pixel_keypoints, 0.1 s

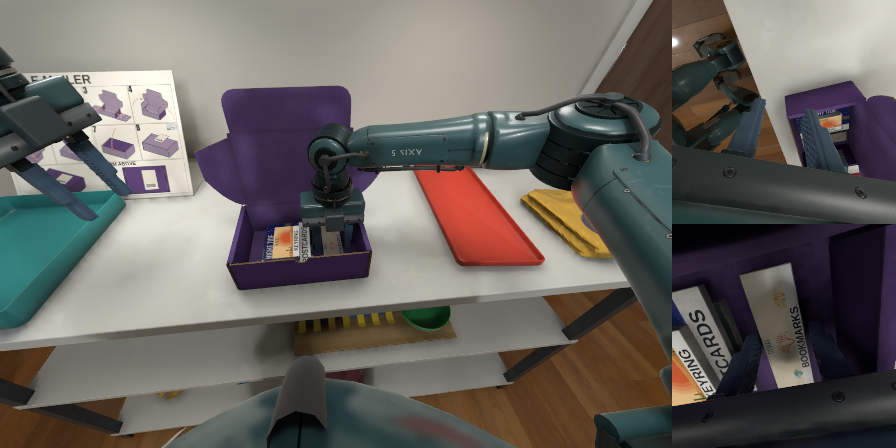R -7 41 513, 0 74 67, 99 -8 9, 48. L -293 -32 310, 20 70 68, 33 -71 63, 37. Base. Head -6 42. Camera 1191, 0 -74 -67

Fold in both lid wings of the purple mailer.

R495457497477529497514525498 B500500500
